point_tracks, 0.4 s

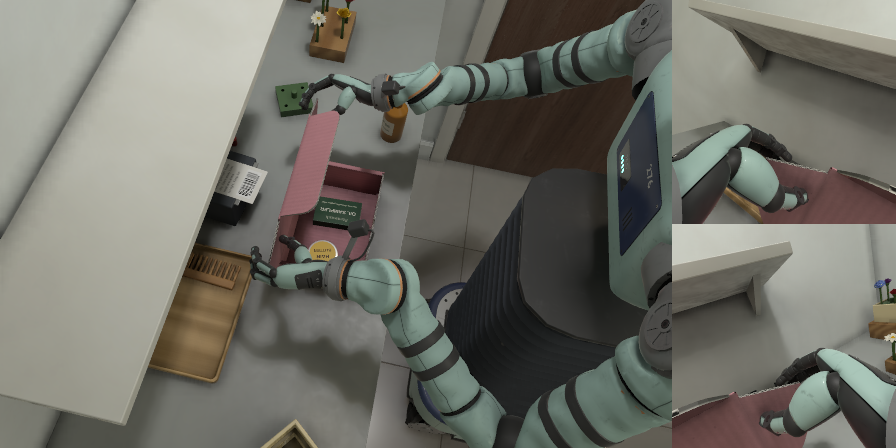R -42 -202 1010, -78 61 11, -54 -76 36, 34, tips 13 16 105, 18 62 105, 3 63 106. L -101 36 880, -51 -48 71, 84 -45 30, 34, tips 12 -16 105, 18 -63 106, 3 -63 105. Base. Camera 982, 5 -47 -88
0: (364.4, 67.8, 0.997)
1: (319.7, 121.1, 1.000)
2: (303.9, 100.6, 1.020)
3: (0.013, 0.016, 0.105)
4: (0.018, 0.062, 0.105)
5: (0.003, 0.063, 0.106)
10: (306.5, 289.9, 0.795)
11: (285.2, 238.5, 0.888)
12: (255.0, 254.3, 0.872)
13: (0.012, -0.016, 0.105)
14: (0.018, -0.063, 0.106)
15: (0.003, -0.063, 0.105)
base: (0.000, 0.000, 0.000)

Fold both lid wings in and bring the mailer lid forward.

0: (363.7, 68.5, 0.997)
1: (319.0, 121.8, 1.001)
2: (303.3, 101.3, 1.020)
3: (0.013, 0.017, 0.105)
4: (0.018, 0.063, 0.105)
10: (306.6, 289.5, 0.796)
11: (285.5, 238.2, 0.890)
12: (255.0, 254.1, 0.873)
15: (0.003, -0.063, 0.106)
